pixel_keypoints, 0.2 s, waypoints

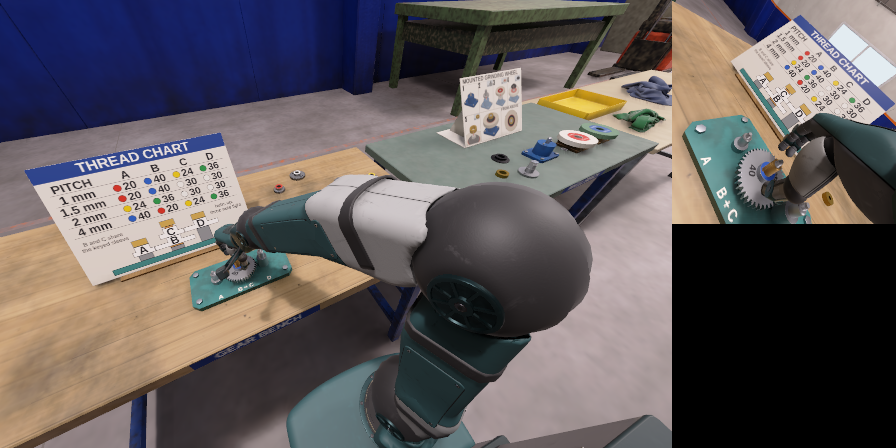R -252 85 624, -11 64 76, -75 -55 36, 50, tips 15 15 124, 21 79 125, 4 80 125. Base. Camera 1446, 0 -72 -70

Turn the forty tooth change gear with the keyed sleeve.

R392513526411569520393542523t500500500i500500500m500500500 B499500500
